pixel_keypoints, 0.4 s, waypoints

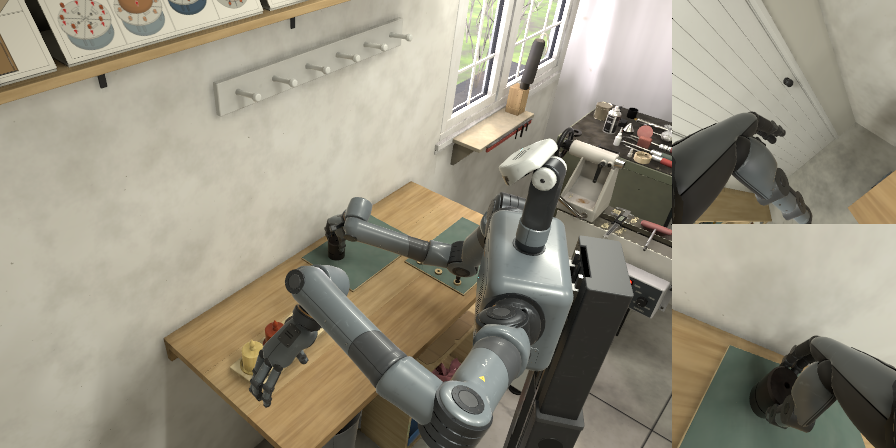R 2 62 1958, -3 80 60, -47 -54 70, 51, tips 16 13 123, 27 80 125, 6 80 124, -14 43 56. L -111 302 1159, -2 79 61, 74 -40 54, 96, tips 17 13 122, 29 -106 123, 6 -107 125, -18 -107 121. Camera 2169, 2 -80 -60

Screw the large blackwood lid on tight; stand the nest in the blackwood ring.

R499484500496533502502519499t505539489i498480496m500480494r500500500 L441661501465699501420745501
